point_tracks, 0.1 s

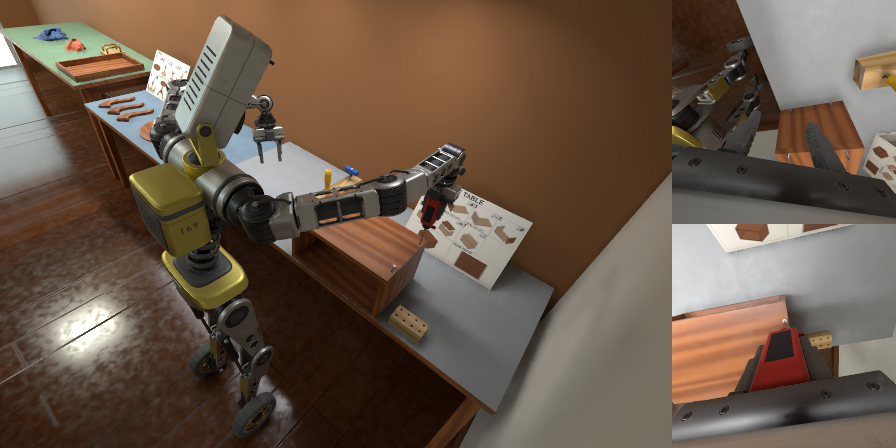R 308 -37 1116, -9 74 66, 79 46 -41, 42. L -256 -255 1365, 4 92 39, 93 -17 33, 60. Base. Camera 1780, 9 -74 -66
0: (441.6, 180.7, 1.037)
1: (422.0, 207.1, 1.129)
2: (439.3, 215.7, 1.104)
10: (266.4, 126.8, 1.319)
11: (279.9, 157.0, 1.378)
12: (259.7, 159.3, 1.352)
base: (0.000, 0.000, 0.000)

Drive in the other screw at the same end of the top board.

0: (441.9, 180.0, 1.035)
1: (423.7, 207.1, 1.126)
2: (438.2, 214.3, 1.104)
10: (266.4, 126.7, 1.318)
11: (279.9, 156.9, 1.378)
12: (259.7, 159.3, 1.352)
